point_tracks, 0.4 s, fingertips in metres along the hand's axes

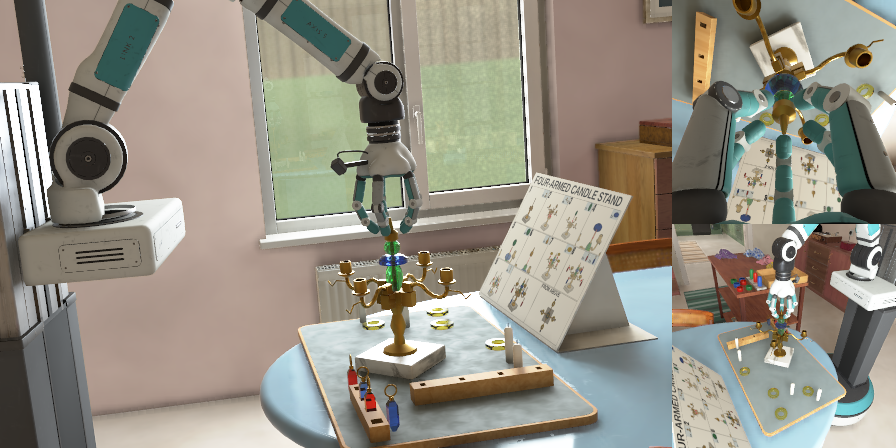R 99 1 1502, 9 98 17, 39 -19 90, 42, tips 0 -29 147, 27 -9 147, 17 23 147, -17 23 147, -27 -9 147. Base. Camera 543, -9 -98 -17
0: (384.6, 156.8, 1.482)
1: (384.3, 226.9, 1.474)
2: (395.8, 220.2, 1.530)
3 thumb: (0.000, -0.029, 0.147)
4 index: (0.027, -0.009, 0.147)
5 middle: (0.017, 0.023, 0.147)
6 ring: (-0.017, 0.023, 0.147)
7 little: (-0.027, -0.009, 0.147)
base: (0.000, 0.000, 0.000)

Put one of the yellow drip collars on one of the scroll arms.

0: (388.1, 132.0, 1.493)
1: (387.2, 202.1, 1.477)
2: (400.1, 195.0, 1.548)
3 thumb: (0.000, -0.037, 0.147)
4 index: (0.035, -0.011, 0.147)
5 middle: (0.022, 0.030, 0.147)
6 ring: (-0.022, 0.030, 0.147)
7 little: (-0.034, -0.011, 0.147)
